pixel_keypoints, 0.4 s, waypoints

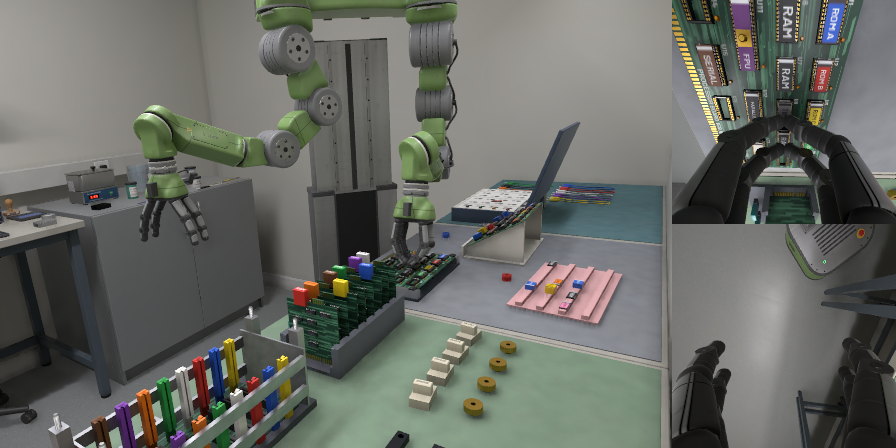R -381 28 1103, 6 96 26, 92 4 -39, 126, tips 18 -74 147, 18 74 147, -18 74 147, -18 -74 147. L 177 83 1102, -6 100 8, 83 9 -55, 0, tips 18 6 147, 18 -7 147, -18 -6 147, -18 7 147. Base. Camera 425, -6 -96 -26

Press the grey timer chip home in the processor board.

R330441500315514500363518500m500500500 L577485506577561506570559506t500494497i500509497m500508497r500492497 B500500500
